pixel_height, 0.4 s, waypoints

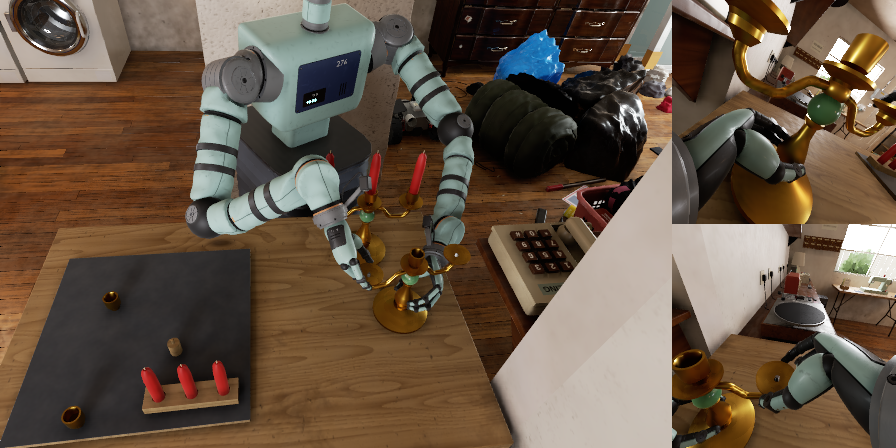R 106 627 500, 61 79 -6, -9 0 -100, 33, tips 13 7 105, 13 69 105, 5 38 52. L 204 739 532, -85 26 -47, -48 -1 88, 32, tips 13 -15 104, 18 -59 105, 3 -60 105. Base. Camera 790, 5 71 71, 100 -7 0

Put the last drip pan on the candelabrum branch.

R367272163500500500507t500494500i500507500m500500502 L405295051500500500485t501479495i499511497m501507498 B500500500
